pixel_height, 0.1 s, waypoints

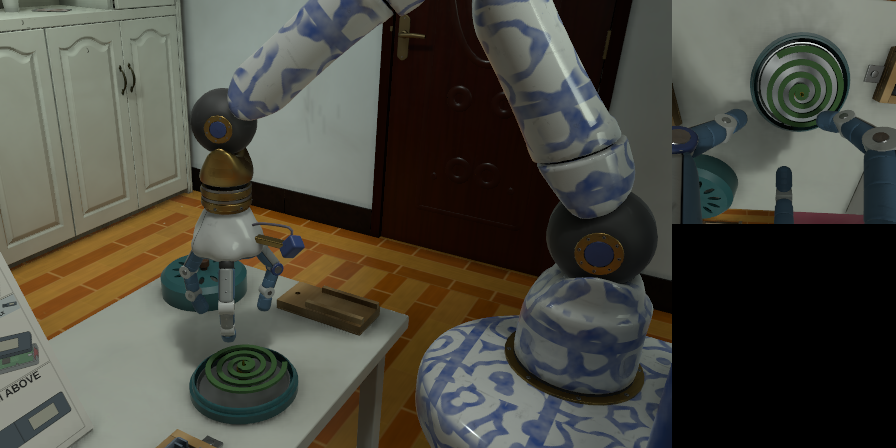R -123 434 690, -1 100 0, -81 -1 -58, 74, tips 0 -48 147, 38 22 147, -38 22 147. Camera 529, 1 40 91, 100 -3 0

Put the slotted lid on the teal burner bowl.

R219280106499500500479t500514500i492495500m508495500
